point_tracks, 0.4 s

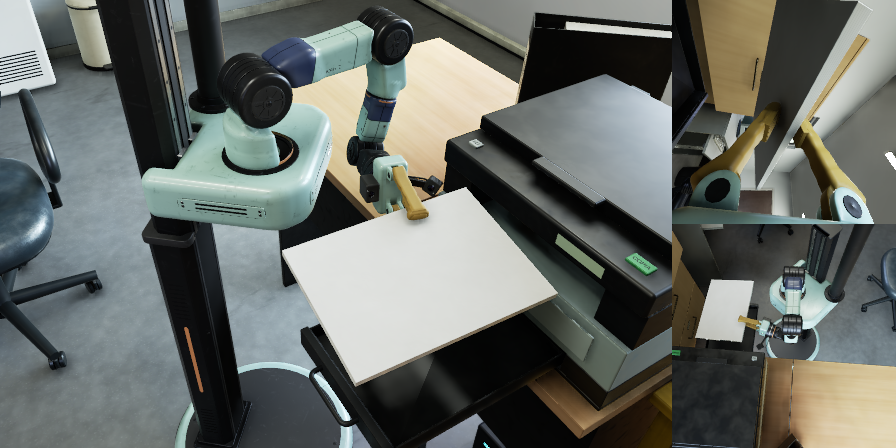R 113 -7 872, 28 52 -80, -1 -84 -55, 10. Camera 783, 0 -76 -65
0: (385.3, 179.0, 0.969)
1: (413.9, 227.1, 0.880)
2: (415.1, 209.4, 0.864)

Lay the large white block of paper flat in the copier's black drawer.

0: (374.1, 211.4, 1.024)
1: (407.9, 260.5, 0.945)
2: (411.8, 250.1, 0.934)
